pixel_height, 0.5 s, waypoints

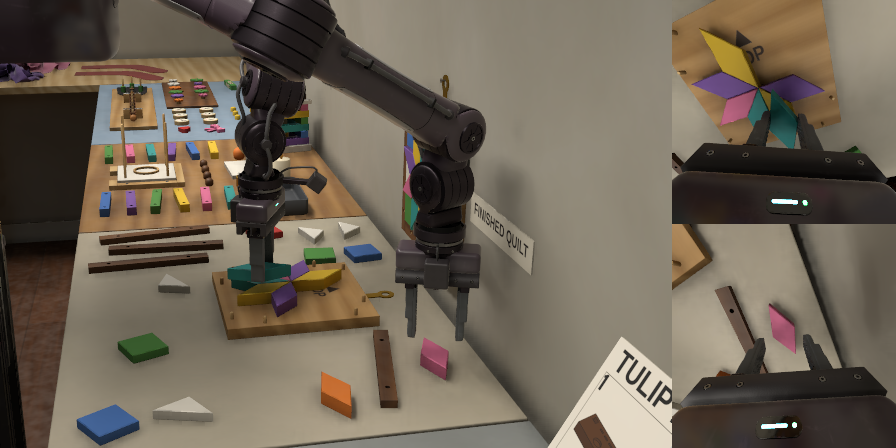R 141 542 1158, 1 100 1, 99 0 -17, 54. L -111 528 1342, 0 100 0, -20 0 -98, 37. Base. Camera 600, 0 32 95, 100 -1 0

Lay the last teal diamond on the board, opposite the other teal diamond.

R435328058 L320266068500536500494 B500500500
